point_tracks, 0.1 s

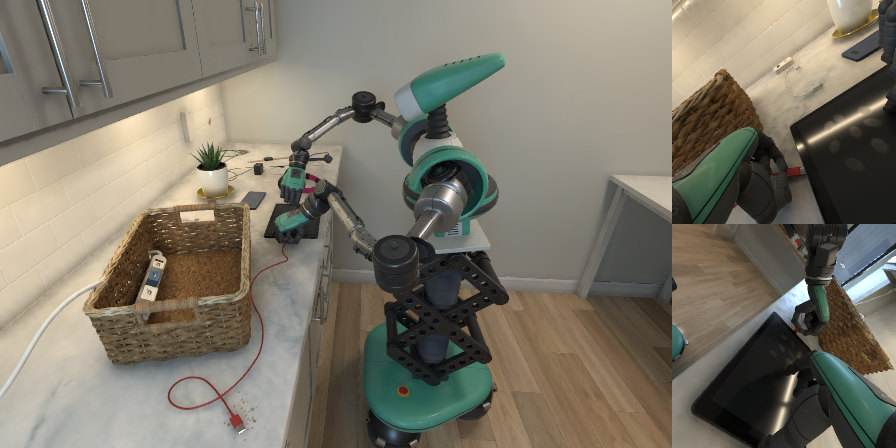R -142 -55 1301, -17 89 42, -2 43 -90, 66, tips 15 -12 122, 15 95 127, 6 44 74, -10 40 66, -21 39 60. L -149 60 1126, -13 84 52, 99 11 8, 0, tips 14 -38 106, 19 -51 108, 6 -45 63, -10 -43 56, -22 -42 51. Base. Camera 1494, 1 -88 -47
0: (298.5, 174.4, 1.250)
1: (295.5, 202.4, 1.340)
2: (292.6, 212.0, 1.262)
3: (0.015, -0.012, 0.122)
4: (0.015, 0.095, 0.127)
5: (0.006, 0.044, 0.074)
6: (-0.010, 0.040, 0.066)
7: (-0.021, 0.039, 0.060)
10: (288.0, 208.7, 1.063)
11: (288.6, 243.4, 1.127)
12: (282.0, 242.7, 1.125)
13: (0.014, -0.038, 0.106)
14: (0.019, -0.051, 0.108)
15: (0.006, -0.045, 0.063)
16: (-0.010, -0.043, 0.056)
17: (-0.022, -0.042, 0.051)
base: (0.000, 0.000, 0.000)

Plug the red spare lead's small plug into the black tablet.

0: (298.4, 177.4, 1.256)
1: (295.5, 206.1, 1.339)
2: (293.1, 214.0, 1.274)
3: (0.019, -0.006, 0.123)
4: (0.015, 0.094, 0.127)
10: (287.8, 208.6, 1.065)
11: (288.5, 243.3, 1.129)
12: (281.9, 242.6, 1.127)
13: (0.020, -0.055, 0.095)
14: (0.023, -0.035, 0.096)
